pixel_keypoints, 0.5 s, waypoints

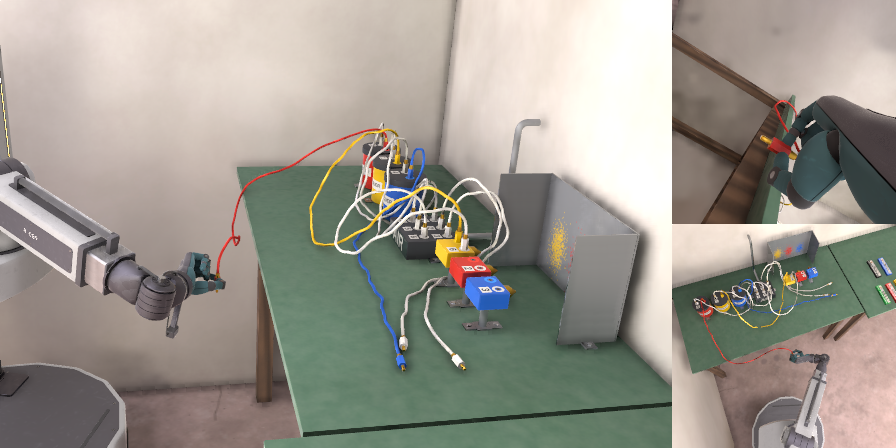R -254 119 1691, 81 -1 58, -55 -35 76, 0, tips 19 36 104, 20 58 104, 7 33 70, -8 29 64, -17 31 56. Base. Camera 1518, 5 -92 -38

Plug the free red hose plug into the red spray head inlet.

R335548488388549488384543488t502512493i502487492m500500500r499500499l501500501 B500500500
